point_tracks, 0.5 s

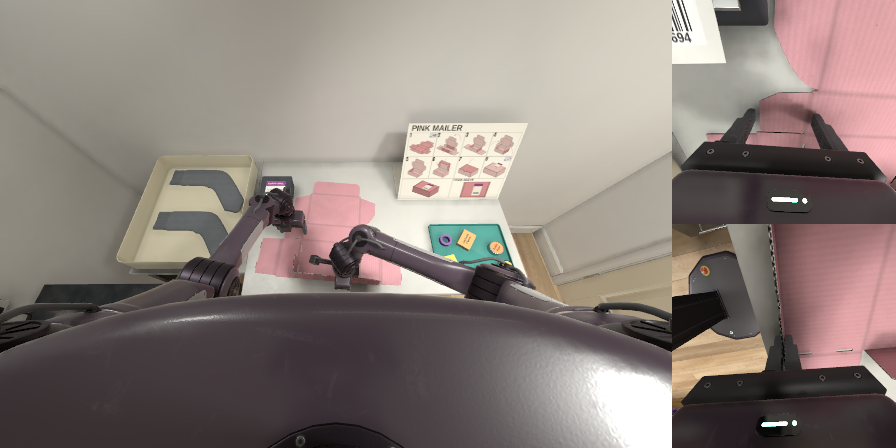R 24 182 808, 0 45 89, 10 -89 45, 3. L -164 25 931, 6 46 89, 99 6 -9, 81. Base. Head 0 63. Camera 856, 0 -45 -89
0: (343.1, 266.7, 0.701)
1: (341.8, 280.4, 0.803)
2: (342.4, 273.7, 0.813)
10: (285.2, 214.2, 0.825)
11: (305.5, 230.2, 0.926)
12: (279.9, 228.7, 0.936)
base: (0.000, 0.000, 0.000)
head: (-0.001, 1.099)

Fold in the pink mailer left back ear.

0: (343.3, 267.3, 0.707)
1: (342.0, 280.4, 0.810)
2: (342.5, 274.6, 0.819)
10: (288.2, 213.4, 0.818)
11: (308.3, 229.6, 0.920)
12: (282.8, 228.1, 0.930)
head: (0.001, 1.098)
